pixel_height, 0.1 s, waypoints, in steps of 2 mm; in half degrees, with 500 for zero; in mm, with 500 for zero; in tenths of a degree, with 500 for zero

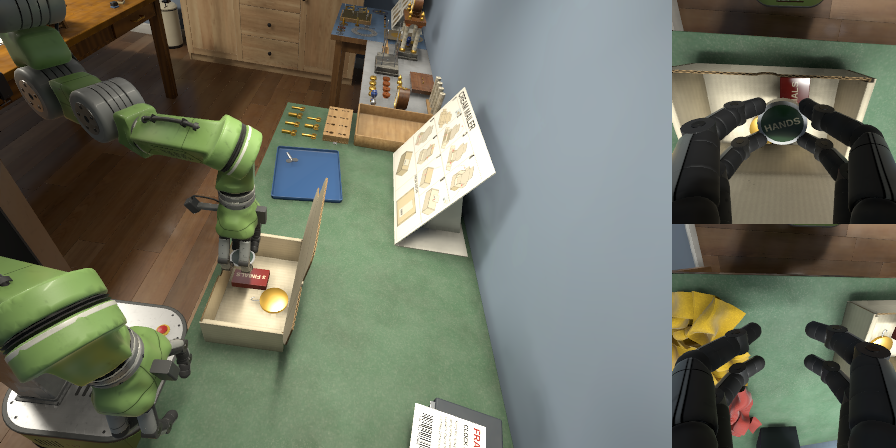R -176 542 189, 8 99 14, 4 -14 99, 40, tips 19 -28 147, 18 28 147, -18 28 147, -18 -28 147. L -119 567 463, -1 100 1, 7 -1 100, 29, tips 19 20 146, 18 -24 146, -18 -24 146, -18 21 146. Base. Camera 1495, 8 70 71, 99 -12 0

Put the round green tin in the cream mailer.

R163390477500500500499t500500500i500500500m500500500r500500500 L235278454499491500485t500487496i500518495m500517495r500485495 B499500500
